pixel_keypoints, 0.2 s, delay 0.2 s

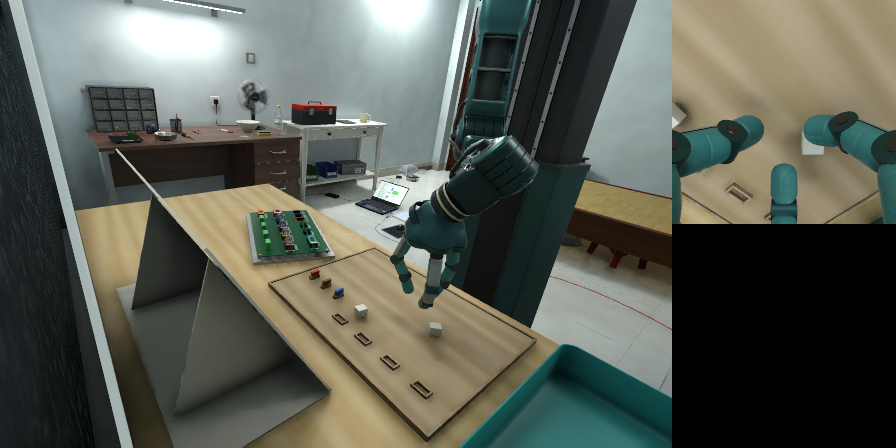R 147 115 586, -7 91 40, 80 29 -52, 31, tips 0 -24 152, 21 12 153, -21 12 152. Base. Camera 400, 7 -92 -39

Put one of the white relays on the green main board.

R614539472583623476616645470t500500500i500500500m500500500 B500500500
